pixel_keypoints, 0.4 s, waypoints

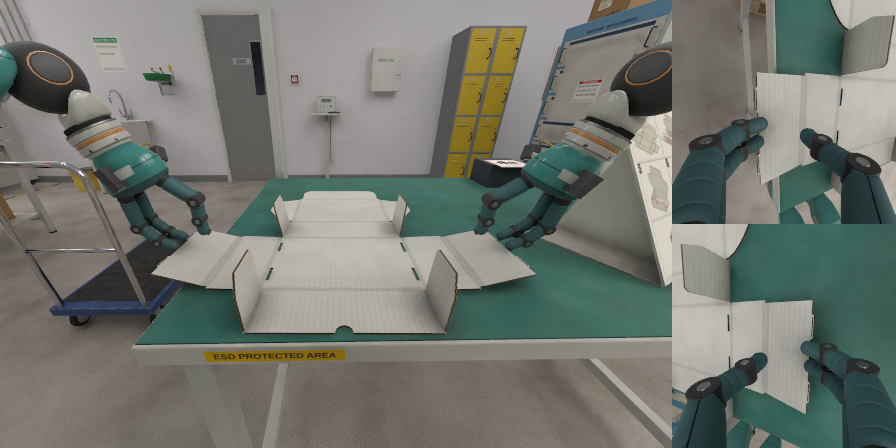R 263 13 402, -39 73 56, 92 31 24, 38, tips 0 -27 145, 12 26 146, -12 30 147. L -242 13 403, 39 76 51, 92 -33 -21, 37, tips 0 26 146, 12 -26 147, -12 -30 148. Base. Head 0 26. Camera 241, 0 -90 -43

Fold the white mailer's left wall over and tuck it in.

R712388465637484479657496469t500500501i500500500m500484496 L306386468374484478353497470t500500500i500500500m500517496 B500500500
